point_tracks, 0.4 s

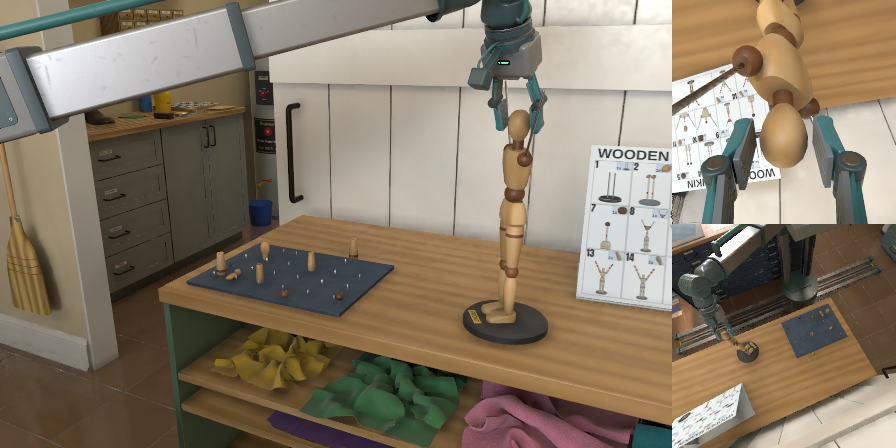R 281 -158 906, 28 76 58, -77 -18 61, 42. Base. Camera 474, -2 -95 -30
0: (509.6, 46.2, 0.836)
1: (538.2, 121.1, 0.887)
2: (499.0, 118.1, 0.925)
base: (0.000, 0.000, 0.000)

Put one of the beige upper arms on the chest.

0: (503.1, 38.0, 0.816)
1: (532.7, 115.1, 0.867)
2: (492.8, 112.3, 0.905)
